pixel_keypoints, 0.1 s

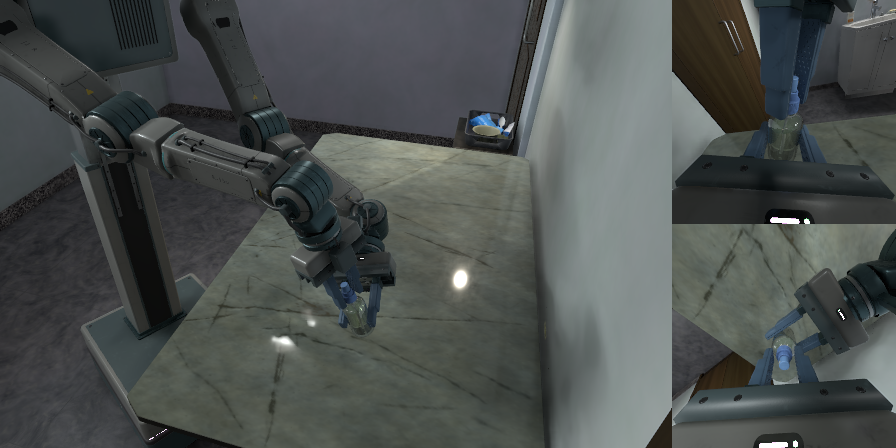R 19 115 809, 32 77 55, 70 -59 41, 29. L 37 163 836, -14 80 -58, -92 11 37, 40. Camera 790, 0 -82 -58

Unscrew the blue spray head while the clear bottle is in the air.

R486520500497609514525593486 L528552500507641498534639502
